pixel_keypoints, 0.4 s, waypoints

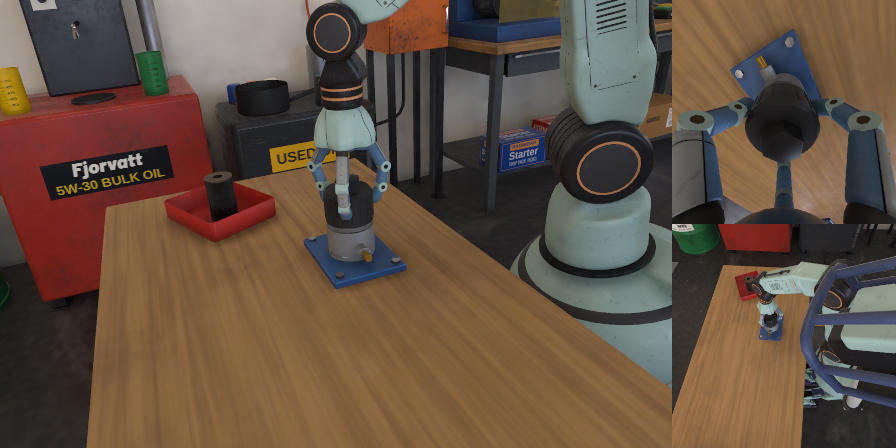R 20 -38 806, 7 89 44, 79 22 -57, 68, tips 0 -44 146, 36 21 146, -35 20 146. Base. Camera 427, -8 -89 -44

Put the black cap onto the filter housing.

R507351501507451509517477492t500520496i474482490m526486491 B500500500
